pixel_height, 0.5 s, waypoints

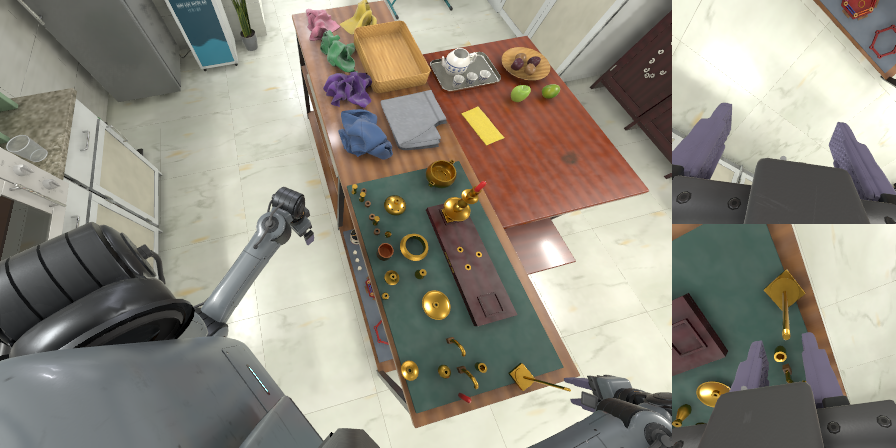R 600 748 -154, 0 100 0, 5 0 -100, 34. L -122 812 296, 0 100 0, 70 0 -72, 94. Base. Camera 977, 0 93 37, 100 0 0

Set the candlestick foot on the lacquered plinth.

R557386163500501500500 L298229165 B500500500
